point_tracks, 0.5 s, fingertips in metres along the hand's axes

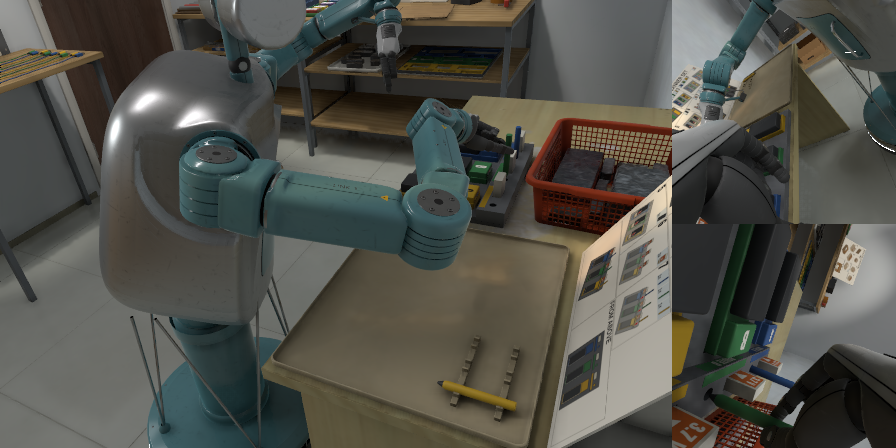R 345 -157 1040, 92 34 19, 3 -55 83, 1, tips 16 35 124, 16 56 125, 6 45 63. L 129 -354 1283, 10 84 54, -2 -54 84, 29, tips 15 -16 124, 15 -77 126, 6 -43 74. Base. Camera 1317, -9 -84 -54
0: (453.0, 123.5, 1.017)
1: (506.1, 148.1, 1.031)
2: (503.6, 143.7, 1.048)
3 thumb: (0.016, 0.035, 0.124)
4 index: (0.016, 0.056, 0.125)
5 middle: (0.006, 0.045, 0.063)
10: (384.3, 32.4, 1.219)
11: (385.6, 79.1, 1.304)
12: (387.6, 85.0, 1.262)
13 thumb: (0.015, -0.016, 0.124)
14 index: (0.015, -0.077, 0.126)
15 middle: (0.006, -0.043, 0.074)
base: (0.000, 0.000, 0.000)

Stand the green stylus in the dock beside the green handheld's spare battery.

0: (452.5, 135.4, 1.031)
1: (504.8, 159.4, 1.045)
2: (502.4, 155.0, 1.062)
3 thumb: (0.018, 0.046, 0.120)
4 index: (0.018, 0.046, 0.121)
5 middle: (0.006, 0.045, 0.062)
10: (384.1, 32.3, 1.219)
11: (385.5, 79.0, 1.304)
12: (387.5, 85.0, 1.262)
